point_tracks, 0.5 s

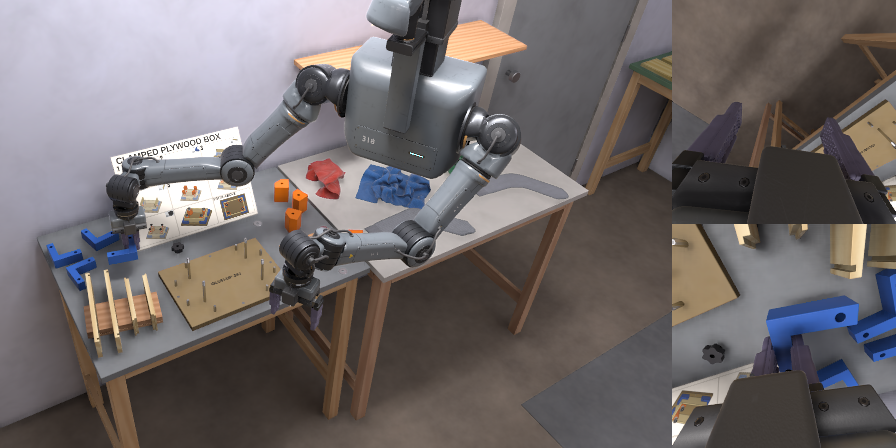R -602 62 1904, -9 76 64, -92 18 -34, 19. L -97 215 1530, -9 76 64, -91 -32 26, 94. Base. Camera 1420, 8 -76 -64
0: (126.0, 212.5, 1.828)
1: (137.6, 242.8, 1.911)
2: (123.8, 245.3, 1.898)
10: (296.5, 278.0, 1.453)
11: (272.6, 305.4, 1.545)
12: (315.6, 322.8, 1.515)
base: (0.000, 0.000, 0.000)

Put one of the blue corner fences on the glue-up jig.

0: (125.4, 208.6, 1.818)
1: (133.9, 239.8, 1.898)
2: (126.8, 241.1, 1.891)
10: (296.6, 278.0, 1.453)
11: (272.7, 305.4, 1.545)
12: (315.7, 322.8, 1.515)
